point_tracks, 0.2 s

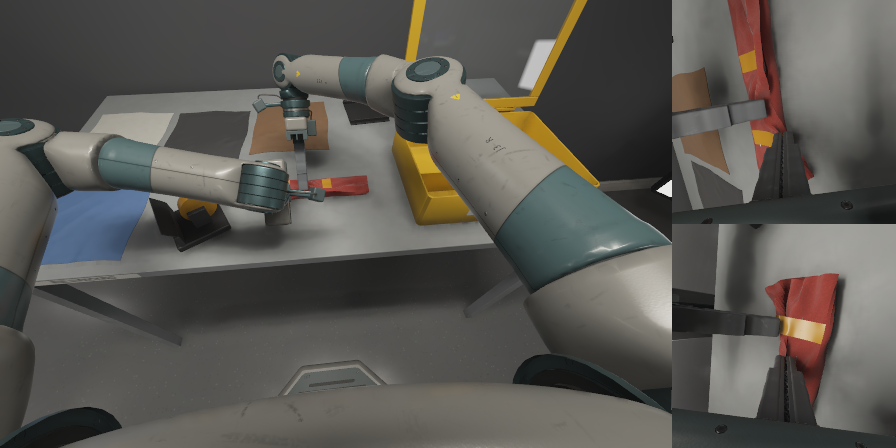R -86 -104 688, 5 92 39, -8 -38 92, 2. L -129 -68 669, -6 -4 100, 8 100 5, 1. Base. Head -6 54. Camera 1386, 0 -58 -82
0: (297.7, 136.2, 0.641)
1: (302.1, 184.8, 0.678)
2: (302.5, 182.8, 0.698)
10: (277.1, 193.2, 0.550)
11: (285.1, 200.5, 0.670)
12: (284.4, 192.4, 0.669)
base: (0.000, 0.000, 0.000)
head: (-0.099, 0.949)

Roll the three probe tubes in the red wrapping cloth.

0: (297.7, 136.2, 0.642)
1: (302.2, 184.8, 0.679)
2: (302.5, 182.9, 0.697)
10: (276.9, 190.5, 0.551)
11: (285.0, 202.7, 0.671)
12: (284.1, 190.8, 0.671)
